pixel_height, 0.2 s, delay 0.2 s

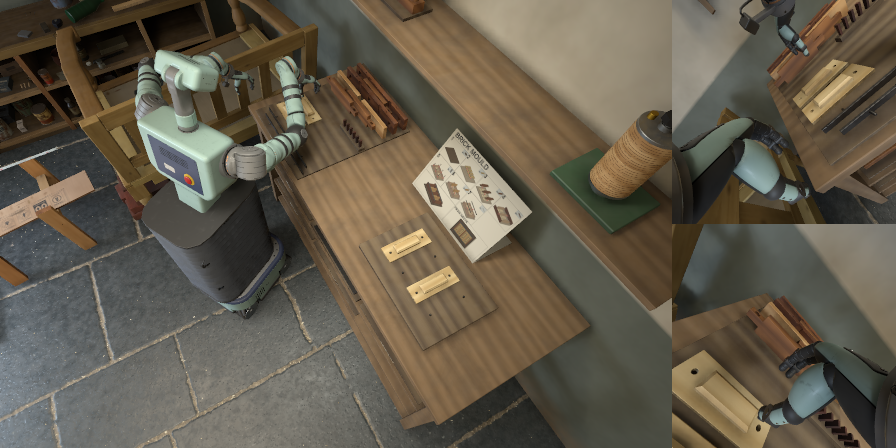R -122 1262 1408, 0 100 -1, 89 0 46, 51, tips 12 8 104, 18 71 106, 3 71 105. L -413 1262 1424, 1 100 0, -83 1 -56, 51, tips 12 -7 105, 18 -71 106, 3 -71 105. Base. Camera 1388, 0 87 50, 100 0 0

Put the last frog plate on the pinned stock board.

R308092127500500500501t500499500i500500500m500500500 L245089127500500500501t500500500i500499500m500500500 B503510505
